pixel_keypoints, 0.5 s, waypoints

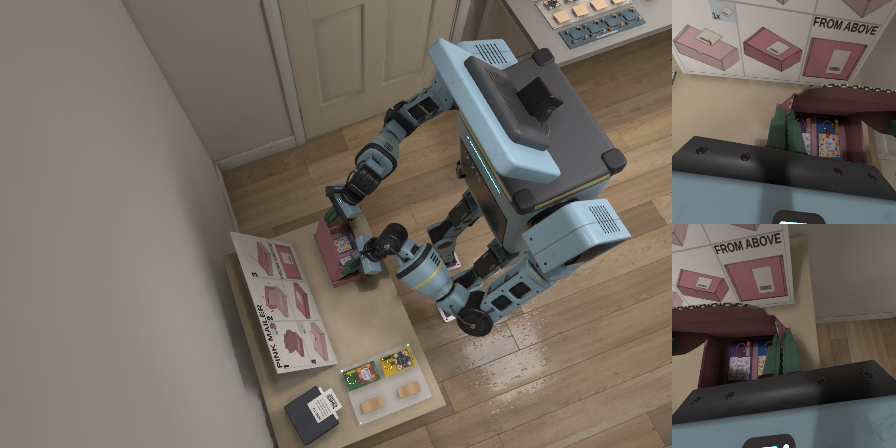R -31 -9 1582, -57 58 58, -48 -81 35, 1. L 28 139 1513, -61 47 63, -24 -88 42, 2. Base. Camera 1576, -5 -38 -92

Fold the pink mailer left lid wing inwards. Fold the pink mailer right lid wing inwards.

R526471528498504511495490514 L545533535512557513516570512 B500500500
